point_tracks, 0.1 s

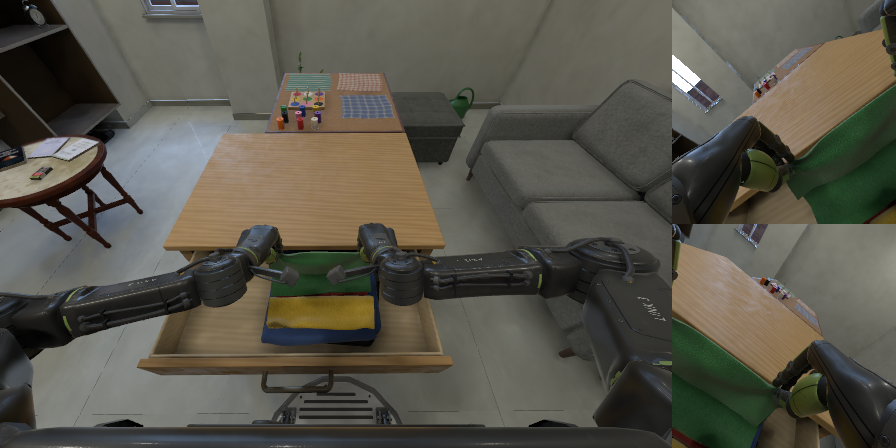R 68 65 610, -6 37 93, -9 -93 37, 0, tips 15 37 124, 22 51 126, 6 49 125, -12 47 122, -28 49 109. L -147 70 606, 5 39 92, -9 92 -39, 0, tips 16 -37 125, 21 -53 126, 3 -51 126, -12 -47 122, -28 -49 109. Base. Head 0 50. Camera 1332, 0 -64 -77
0: (372.0, 233.0, 0.499)
1: (362.9, 253.2, 0.606)
2: (361.9, 245.4, 0.614)
3: (0.015, 0.037, 0.124)
4: (0.022, 0.051, 0.126)
5: (0.006, 0.049, 0.125)
6: (-0.012, 0.047, 0.122)
7: (-0.028, 0.049, 0.109)
10: (259.2, 234.5, 0.495)
11: (274.6, 255.5, 0.602)
12: (276.1, 247.5, 0.610)
13: (0.016, -0.037, 0.125)
14: (0.021, -0.053, 0.126)
15: (0.003, -0.051, 0.126)
16: (-0.012, -0.047, 0.122)
17: (-0.028, -0.049, 0.109)
base: (0.000, 0.000, 0.000)
head: (0.000, 0.873)

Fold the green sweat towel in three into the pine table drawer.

0: (371.2, 234.4, 0.513)
1: (361.9, 251.1, 0.623)
2: (361.0, 243.4, 0.629)
3: (0.020, 0.072, 0.106)
4: (0.018, 0.028, 0.115)
5: (0.005, 0.039, 0.119)
7: (-0.028, 0.050, 0.109)
10: (260.6, 236.4, 0.509)
11: (276.1, 253.5, 0.619)
12: (277.4, 245.8, 0.626)
13: (0.020, -0.074, 0.105)
14: (0.019, -0.031, 0.116)
15: (0.005, -0.041, 0.119)
